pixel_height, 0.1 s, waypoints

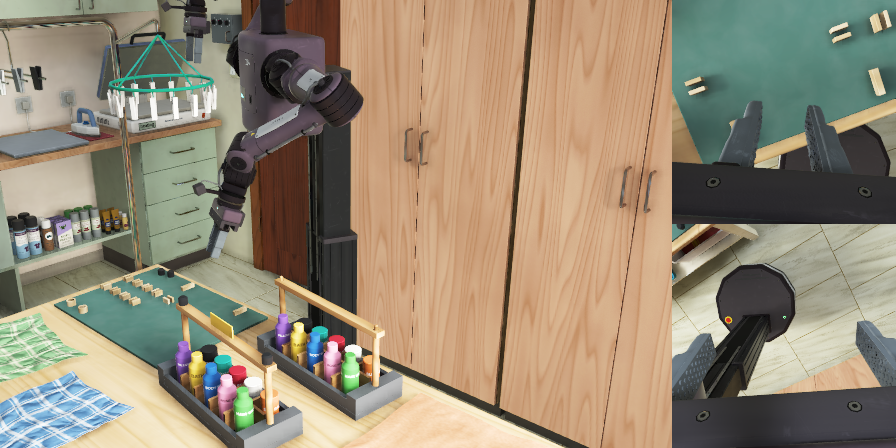R -436 262 2199, -9 99 -10, -39 6 92, 110. L -308 663 1629, -34 93 -15, -39 0 92, 33. Base. Camera 827, 0 34 94, 100 0 0

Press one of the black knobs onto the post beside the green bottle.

R193057566500500500500 L199247149498533510500 B500500500
